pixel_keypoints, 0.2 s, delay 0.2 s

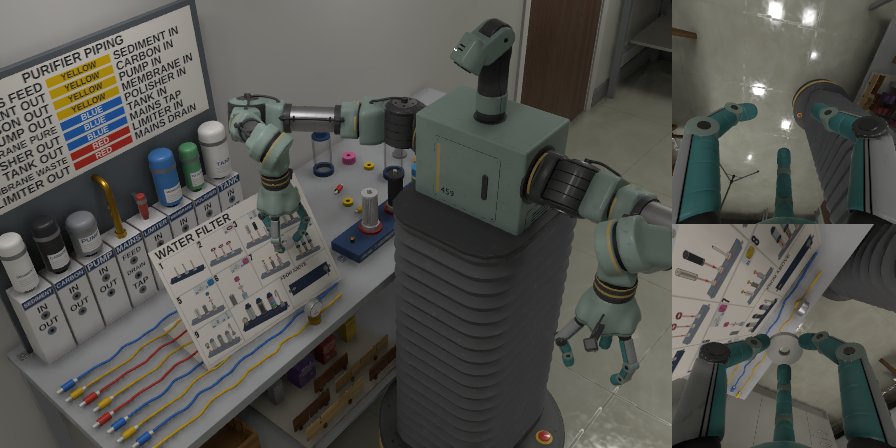R -116 34 1563, 6 79 61, 77 35 -54, 38, tips 0 -27 146, 24 14 146, -23 14 147. L 424 219 1149, 6 80 60, -100 1 8, 69, tips 0 43 147, 37 -21 147, -37 -21 147. Base. Camera 2017, -6 -79 -60

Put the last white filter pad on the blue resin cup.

R447479513446538509460548514t500504499i494496498m506496498 L771619500728698501787699500t500500500i500500500m500500500 B500500500
